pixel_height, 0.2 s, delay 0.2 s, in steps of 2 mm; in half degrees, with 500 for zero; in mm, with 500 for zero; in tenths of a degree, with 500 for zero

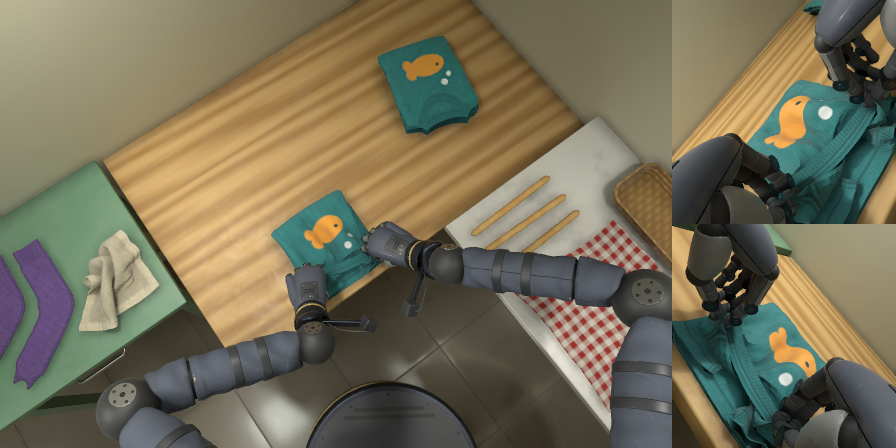R 90 1151 245, -10 99 8, -86 -13 50, 0, tips 16 51 119, 19 62 126, 3 57 124, -13 54 122, -28 57 109. L -39 1152 181, -3 99 13, 13 13 -98, 0, tips 16 -50 120, 23 -59 126, 4 -55 125, -12 -51 122, -28 -54 109. Base. Camera 1990, 0 96 26, 100 0 0

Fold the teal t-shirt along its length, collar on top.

R380258419500500500525t499475506i502503500m501508501r500510500l500509500 L315289419500500500524t499523505i497494499m501491501r500488500l501489500 B500500500
